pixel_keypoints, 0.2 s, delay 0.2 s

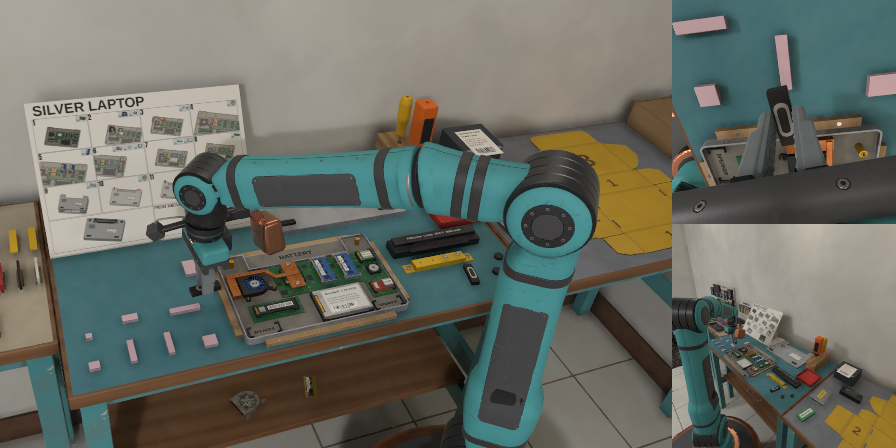R -240 108 1328, -11 78 62, -48 -59 66, 17. Camera 994, 11 -78 -62

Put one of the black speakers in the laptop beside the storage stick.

R418544481417625485414614478
